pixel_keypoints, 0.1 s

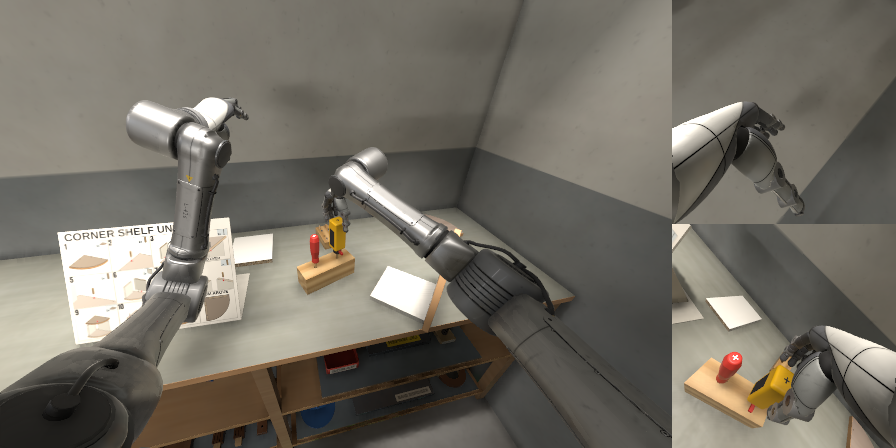R 1 -7 721, 0 83 55, -54 -46 70, 71, tips 11 7 134, 25 94 135, 7 94 135, -11 95 131. L -264 -230 604, -7 13 99, -21 97 -14, 104, tips 9 10 133, 25 -112 135, 7 -113 135, -11 -113 131. Base. Head 20 33. Camera 609, 0 -84 -55

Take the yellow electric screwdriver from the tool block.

R499462535508523529491501535t500500500i500500500m500500500r500500500 L379325500393400500405336500t500500500m500500500 B500500500
